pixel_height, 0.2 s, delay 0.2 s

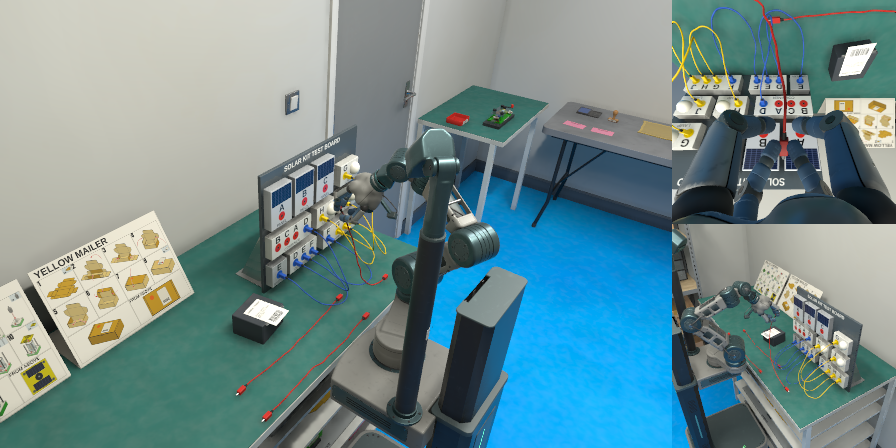R 60 848 1428, -54 75 38, -84 -47 -27, 28, tips 0 -28 157, 28 0 158, 0 19 159, -18 0 159. Base. Camera 1214, 2 53 85, 100 -4 0

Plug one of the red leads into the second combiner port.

R327230282493499489485i500500500m500483492r516500492 B500500500
